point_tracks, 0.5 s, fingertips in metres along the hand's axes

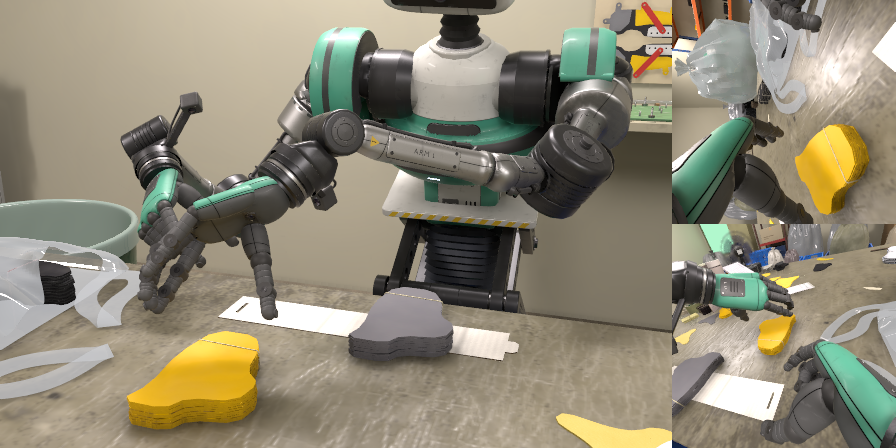R -159 31 899, 71 70 -6, -33 27 -90, 47, tips 15 4 124, 16 89 125, 6 44 74, -10 40 67, -21 39 59. L -125 81 699, -10 91 -40, 99 5 -13, 96, tips 15 12 123, 21 -105 124, 4 -106 125, -12 -107 122, -28 -103 103. Base. Camera 365, -1 -96 -29
0: (148.1, 183.0, 0.906)
1: (224.9, 239.6, 0.929)
2: (199.4, 255.1, 0.869)
3 thumb: (0.015, 0.004, 0.124)
4 index: (0.016, 0.089, 0.125)
5 middle: (0.006, 0.044, 0.074)
6 ring: (-0.010, 0.040, 0.067)
7 little: (-0.021, 0.039, 0.059)
10: (230.2, 197.1, 0.747)
11: (267.0, 307.1, 0.691)
12: (156.0, 299.5, 0.706)
13 thumb: (0.015, 0.012, 0.123)
14 index: (0.021, -0.105, 0.124)
15 middle: (0.004, -0.106, 0.125)
16 ring: (-0.012, -0.107, 0.122)
17 little: (-0.028, -0.103, 0.103)
base: (0.000, 0.000, 0.000)

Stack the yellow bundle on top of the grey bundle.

0: (148.0, 182.5, 0.905)
1: (224.9, 239.2, 0.929)
2: (199.4, 254.7, 0.868)
3 thumb: (0.015, 0.005, 0.124)
4 index: (0.016, 0.090, 0.125)
5 middle: (0.006, 0.043, 0.074)
7 little: (-0.021, 0.040, 0.060)
10: (230.1, 214.9, 0.745)
11: (266.0, 327.1, 0.689)
12: (155.3, 318.2, 0.704)
13 thumb: (0.015, 0.013, 0.123)
14 index: (0.021, -0.105, 0.125)
16 ring: (-0.012, -0.106, 0.122)
17 little: (-0.028, -0.105, 0.102)
